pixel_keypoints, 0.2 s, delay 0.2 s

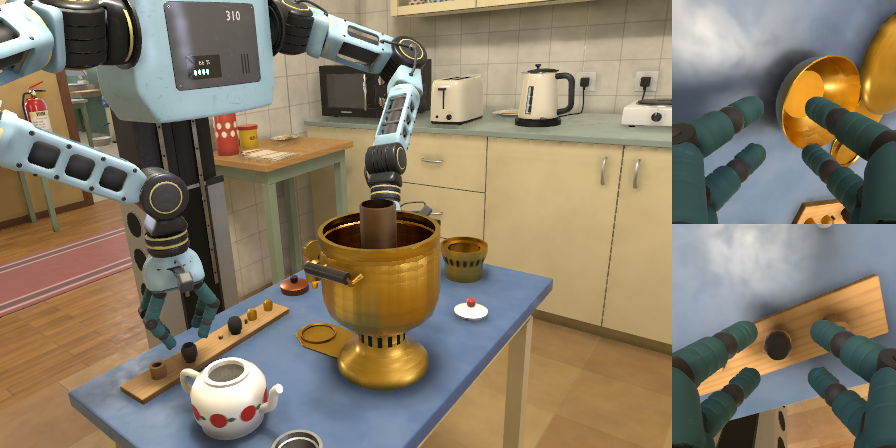R -237 164 795, 6 94 33, -86 22 -47, 33, tips 19 -24 131, 19 25 131, -19 25 131, -19 -25 131. L 94 88 996, -3 98 -18, -17 -19 -97, 26, tips 19 21 131, 19 -21 131, -19 -21 131, -19 21 131. Base. Camera 476, -6 -94 -33

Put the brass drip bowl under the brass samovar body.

R335550500365647501328665499t500499501i500500501m500500500r500500500 L548500494545589491548592497t500500500i500500500m500500500r500500500 B500500500
